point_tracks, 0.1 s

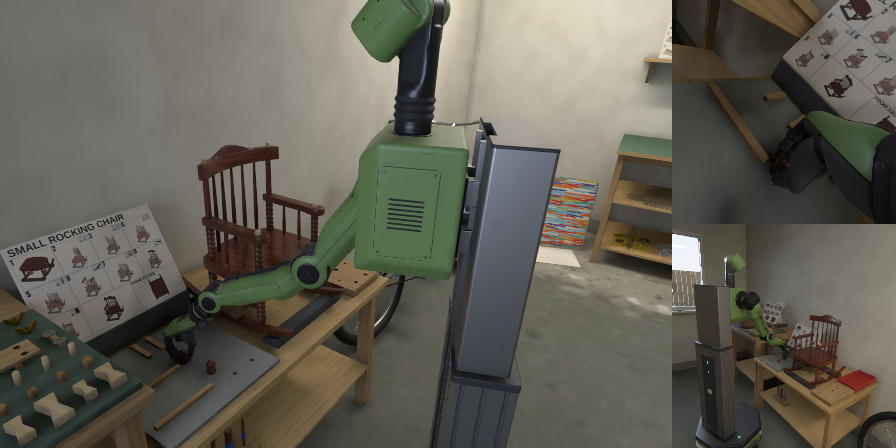R -421 360 1255, -3 92 40, -98 -9 15, 14, tips 16 29 124, 24 57 125, 6 59 125, -10 40 61. Base. Camera 838, 3 -92 -39
0: (176.3, 318.0, 1.207)
1: (186.8, 355.6, 1.252)
2: (175.3, 353.9, 1.257)
3: (0.016, 0.029, 0.124)
4: (0.024, 0.057, 0.125)
5: (0.006, 0.059, 0.125)
6: (-0.010, 0.040, 0.061)
base: (0.000, 0.000, 0.000)

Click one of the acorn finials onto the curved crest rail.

0: (176.3, 317.6, 1.207)
1: (184.5, 355.0, 1.253)
2: (177.5, 353.9, 1.256)
3: (0.017, 0.044, 0.119)
4: (0.023, 0.051, 0.123)
5: (0.006, 0.050, 0.122)
6: (-0.010, 0.041, 0.058)
